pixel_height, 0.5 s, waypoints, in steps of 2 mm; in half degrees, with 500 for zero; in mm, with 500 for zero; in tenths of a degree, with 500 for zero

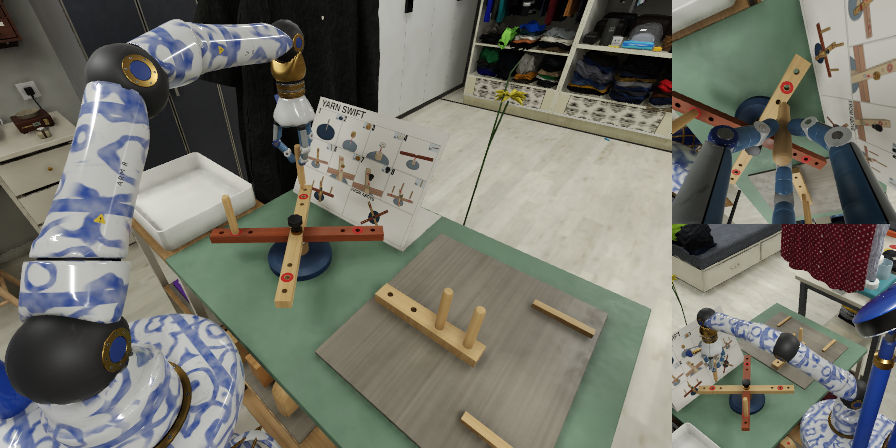R -104 386 740, 0 100 -2, 100 0 -4, 13, tips 0 -15 146, 12 6 146, -13 7 146. Base. Camera 1419, -2 63 78, 100 4 0

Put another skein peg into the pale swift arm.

R297155514501497501487t500508496i488495493m512493494 B500500500
